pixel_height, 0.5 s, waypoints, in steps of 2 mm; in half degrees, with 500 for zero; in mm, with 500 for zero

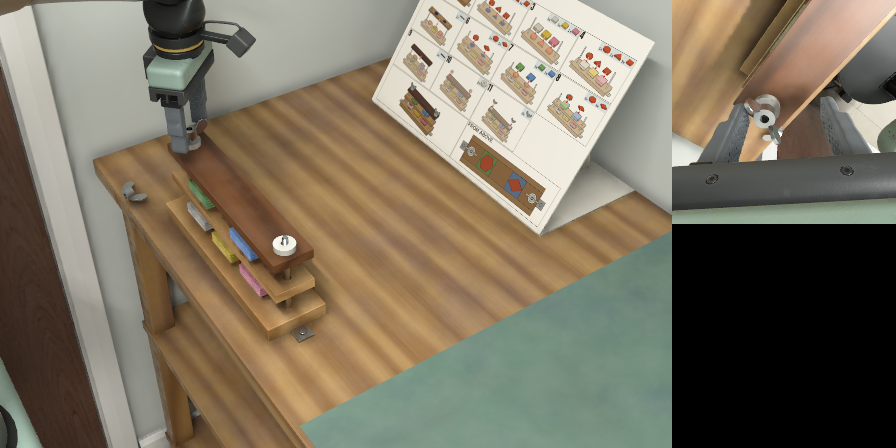R -198 681 995, 0 100 -1, -23 -1 -97, 62. Camera 1662, 0 65 76, 100 0 0

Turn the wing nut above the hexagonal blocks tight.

R170142491500500500499
